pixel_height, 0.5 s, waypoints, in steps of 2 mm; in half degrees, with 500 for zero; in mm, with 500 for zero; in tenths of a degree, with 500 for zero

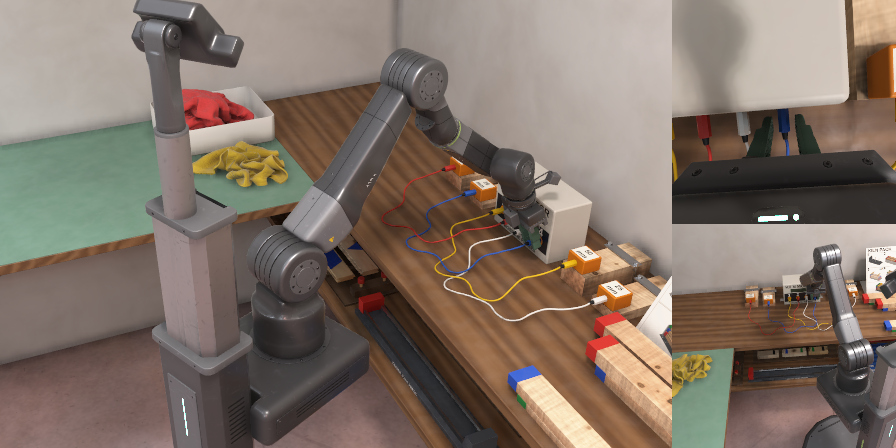R 462 1067 1659, 32 94 14, 40 0 -92, 27. Base. Camera 1944, 0 52 85, 100 0 0

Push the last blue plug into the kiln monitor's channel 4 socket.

R524223463500500500500
